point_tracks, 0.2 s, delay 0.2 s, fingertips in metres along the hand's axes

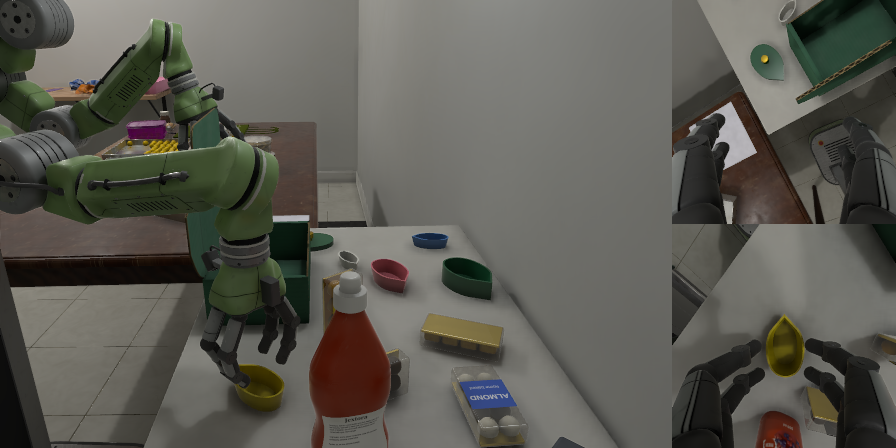R -109 181 692, 1 93 36, 67 -27 69, 47, tips 18 -32 147, 18 31 146, -18 31 146, -18 -31 146. L -260 -148 1137, 35 88 32, -47 46 -75, 126, tips 18 74 147, 18 -74 147, -18 -74 147, -18 74 147. Base. Camera 473, -1 -93 -36
0: (246.6, 278.3, 0.648)
1: (232.6, 371.1, 0.668)
2: (272.2, 348.0, 0.715)
3 thumb: (0.018, -0.032, 0.147)
4 index: (0.018, 0.031, 0.146)
5 middle: (-0.018, 0.031, 0.146)
6 ring: (-0.018, -0.031, 0.146)
10: (191.8, 102.7, 1.098)
11: (193.4, 168.0, 1.082)
12: (236.2, 143.5, 1.192)
13 thumb: (0.018, 0.074, 0.147)
14 index: (0.018, -0.074, 0.147)
15 middle: (-0.018, -0.074, 0.147)
16 ring: (-0.018, 0.074, 0.147)
base: (0.000, 0.000, 0.000)

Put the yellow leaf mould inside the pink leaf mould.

0: (250.4, 292.7, 0.657)
1: (237.4, 383.5, 0.677)
2: (274.1, 361.4, 0.721)
3 thumb: (0.018, -0.028, 0.147)
4 index: (0.018, 0.028, 0.146)
5 middle: (-0.018, 0.028, 0.146)
6 ring: (-0.018, -0.028, 0.146)
10: (191.8, 102.7, 1.098)
11: (193.4, 168.0, 1.082)
12: (236.2, 143.6, 1.192)
